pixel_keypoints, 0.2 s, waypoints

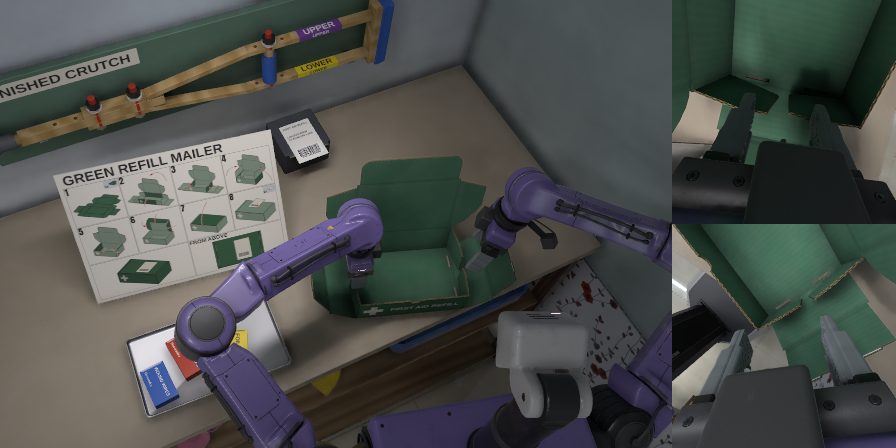R 287 54 1336, -28 53 80, 30 -75 59, 70. L 42 95 1383, -1 45 89, 15 88 -45, 55. Base. Camera 2110, 7 -51 -85

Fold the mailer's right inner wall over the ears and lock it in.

R693479508652549502665507505 L520532506522594504515543507 B500500500
